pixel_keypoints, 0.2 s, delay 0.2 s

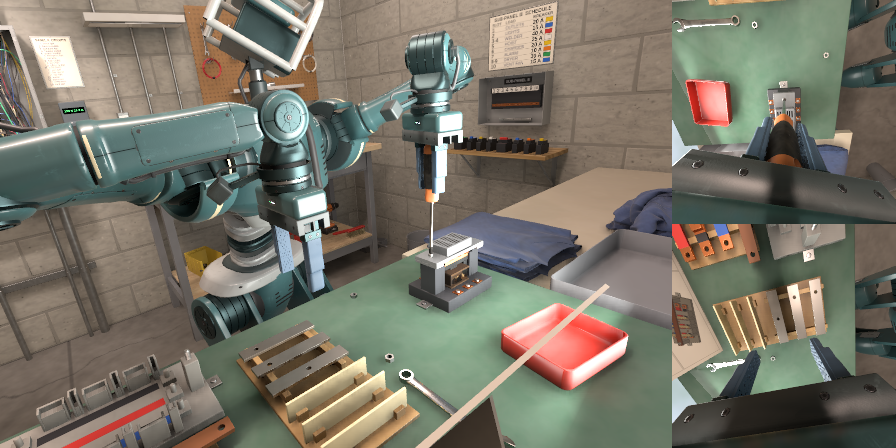R -50 66 523, 10 94 33, -58 -21 79, 70. L 167 -71 658, 10 94 33, -34 -28 90, 33. Base. Camera 401, -10 -94 -33

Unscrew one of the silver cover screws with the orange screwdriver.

R451445500 L592340502593443480594448524 B500500500
